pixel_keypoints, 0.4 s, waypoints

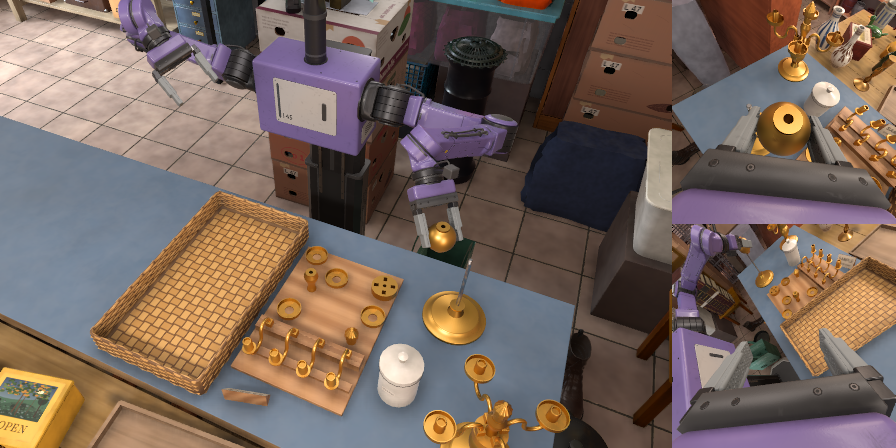R -337 -326 1243, 60 78 16, -73 62 -28, 94. L 230 32 1124, 20 98 -5, -96 19 -19, 65. Base. Camera 1101, 1 -70 -72

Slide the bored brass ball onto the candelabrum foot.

R328235500 L624453488621539488653529487 B500500500
